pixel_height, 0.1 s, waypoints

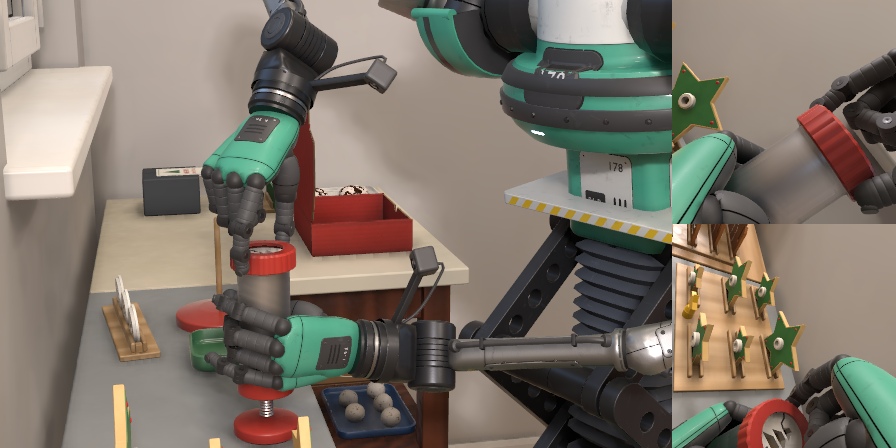R -75 263 973, -1 100 1, -45 0 -89, 38, tips 15 11 124, 13 84 125, 6 44 65, -10 41 58, -21 40 52. L -116 326 986, -90 -19 38, 37 10 92, 5, tips 22 -26 126, 25 -56 122, 6 -37 103, -10 -35 100, -28 -75 110. Camera 453, 0 24 97, 100 1 0

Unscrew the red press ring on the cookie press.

R263253188500466498484t501516498i503480498m500501498r500500499l500501499 L223308128500500499495t500484497i497509497m501506491r501507492l500500500
